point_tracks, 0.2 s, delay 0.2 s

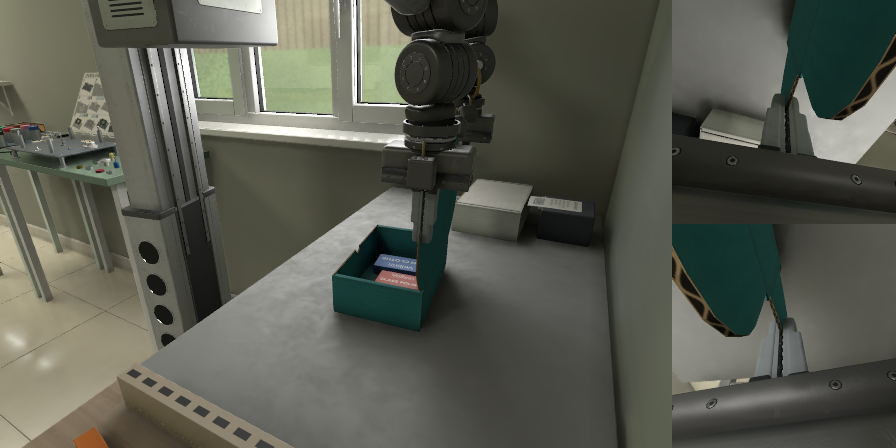R 120 12 554, 1 91 40, 91 15 -38, 2. L 244 -98 806, 1 92 40, -91 -16 38, 2. Base. Camera 1224, -3 -92 -39
0: (428.6, 145.5, 0.505)
1: (413.9, 230.1, 0.558)
2: (429.5, 232.6, 0.550)
10: (462.8, 113.4, 0.759)
11: (450.4, 173.8, 0.811)
12: (461.4, 175.0, 0.802)
base: (0.000, 0.000, 0.000)

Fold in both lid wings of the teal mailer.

0: (417.2, 142.8, 0.513)
1: (405.5, 225.7, 0.568)
2: (417.6, 229.8, 0.555)
10: (454.8, 112.5, 0.760)
11: (443.0, 173.2, 0.809)
12: (453.1, 173.4, 0.808)
